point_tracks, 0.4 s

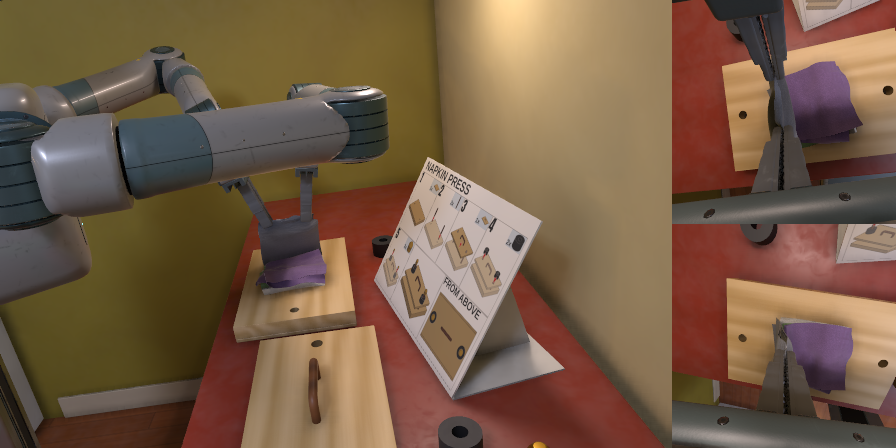R -68 -21 1185, -4 88 47, 4 47 -88, 3. L -158 -7 1187, 42 80 44, 4 46 -89, 2. Base. Camera 565, -14 -92 -36
0: (305.7, 164.0, 1.130)
1: (305.0, 211.4, 1.196)
2: (305.0, 216.0, 1.175)
10: (238.6, 175.6, 1.135)
11: (264.7, 222.1, 1.177)
12: (265.5, 217.6, 1.197)
base: (0.000, 0.000, 0.000)

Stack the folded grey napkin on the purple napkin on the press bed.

0: (307.2, 177.2, 1.084)
1: (306.0, 221.2, 1.163)
2: (306.2, 226.6, 1.147)
10: (236.7, 188.9, 1.089)
11: (264.6, 232.9, 1.148)
12: (265.0, 227.1, 1.165)
